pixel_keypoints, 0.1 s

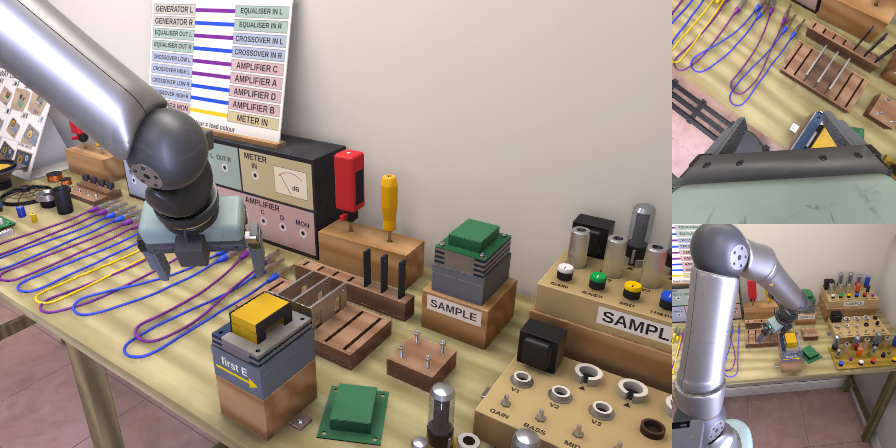R -159 56 734, 1 57 82, 100 -4 1, 110. Camera 539, -3 -91 -41

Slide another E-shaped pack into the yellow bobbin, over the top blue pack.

R388467546347558527445541551
